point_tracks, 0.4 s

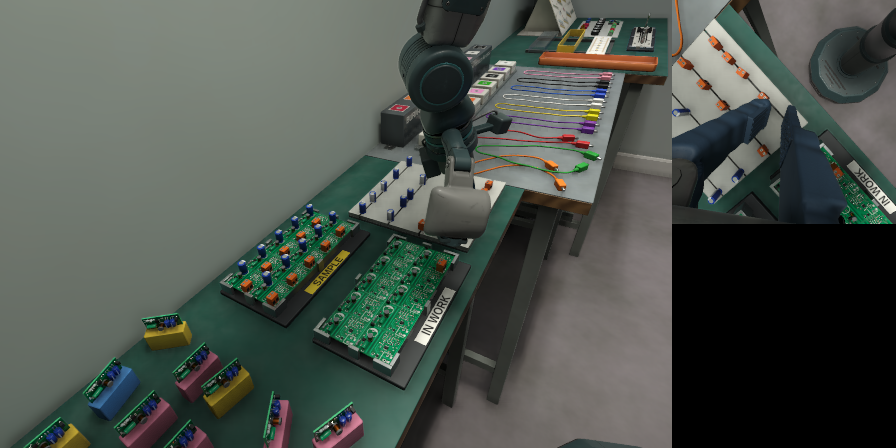R 213 -24 623, 39 64 67, -2 73 -69, 18. Base. Camera 424, -9 -80 -59
0: (452.5, 151.7, 0.543)
1: (463.7, 199.9, 0.636)
2: (468.8, 216.4, 0.610)
base: (0.000, 0.000, 0.000)

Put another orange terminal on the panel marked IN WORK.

0: (456.8, 169.6, 0.543)
1: (463.2, 191.8, 0.653)
2: (481.1, 204.5, 0.633)
